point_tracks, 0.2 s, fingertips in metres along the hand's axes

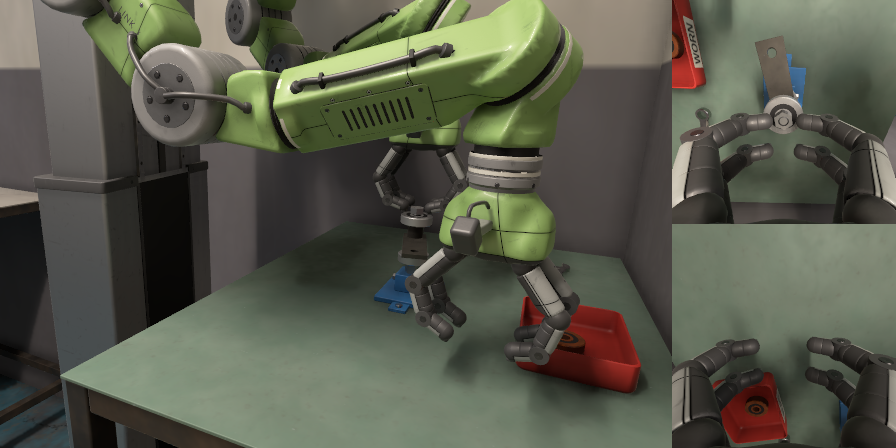R 138 112 434, -3 97 25, -83 -16 54, 46, tips 18 -31 130, 18 31 131, -18 31 131, -18 -31 130. L 119 -18 659, -4 97 25, -92 -13 37, 22, tips 19 19 130, 18 -19 130, -18 -19 130, -18 19 131. Base. Camera 260, 3 -97 -25
0: (496.6, 218.6, 0.404)
1: (517.9, 353.1, 0.416)
2: (447.9, 331.8, 0.452)
3 thumb: (0.018, -0.031, 0.130)
4 index: (0.018, 0.031, 0.131)
5 middle: (-0.018, 0.031, 0.131)
6 ring: (-0.018, -0.031, 0.130)
10: (425.2, 125.1, 0.629)
11: (403.7, 209.0, 0.666)
12: (432.8, 212.5, 0.651)
13 thumb: (0.019, 0.019, 0.130)
14 index: (0.018, -0.019, 0.130)
15 middle: (-0.018, -0.019, 0.130)
16 ring: (-0.018, 0.019, 0.131)
base: (0.000, 0.000, 0.000)

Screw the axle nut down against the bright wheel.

0: (496.4, 218.6, 0.404)
1: (517.5, 353.0, 0.417)
2: (447.9, 331.9, 0.452)
6 ring: (-0.018, -0.030, 0.130)
10: (418.4, 125.4, 0.630)
11: (397.2, 210.7, 0.656)
12: (425.8, 211.0, 0.662)
